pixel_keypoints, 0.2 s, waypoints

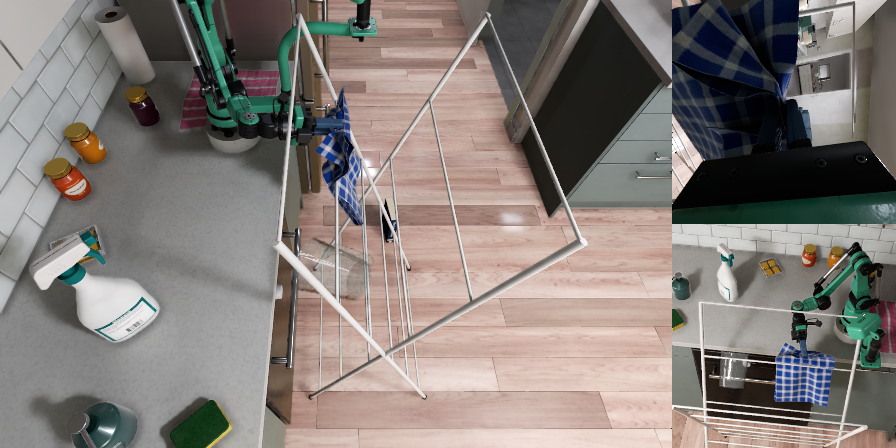R 0 -203 793, 95 -7 32, 23 -54 -81, 6. Camera 754, 0 -55 -83

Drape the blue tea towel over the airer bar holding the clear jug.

R463354501517364506519354513
